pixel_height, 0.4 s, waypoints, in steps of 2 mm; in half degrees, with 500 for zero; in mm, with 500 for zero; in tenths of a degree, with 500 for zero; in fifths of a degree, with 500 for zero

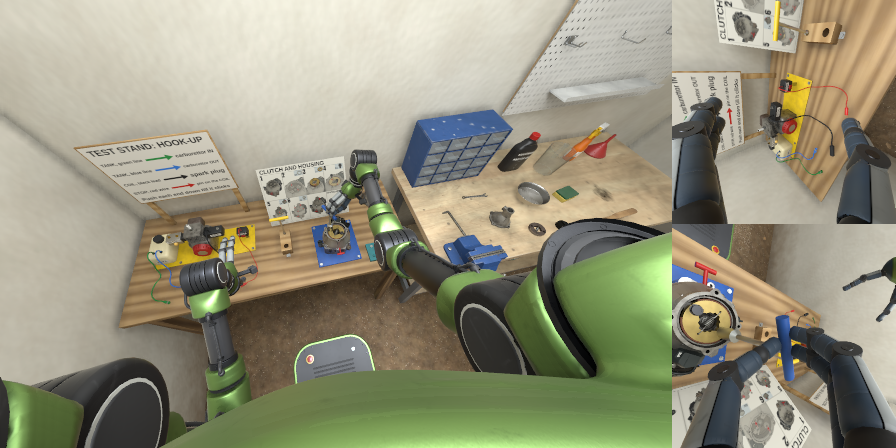R -13 731 507, -63 59 -51, -46 -81 -37, 8, tips 0 -11 145, 12 14 147, -12 14 147. L -327 687 284, -21 64 74, 18 76 -62, 126, tips 0 75 145, 12 -74 147, -12 -74 147. Base. Head -12 58. Camera 1834, 0 85 53, 100 0 0

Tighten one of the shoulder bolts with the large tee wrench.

R329213550500593500492t500525485i500478489m500476488 L235260574 B500500500
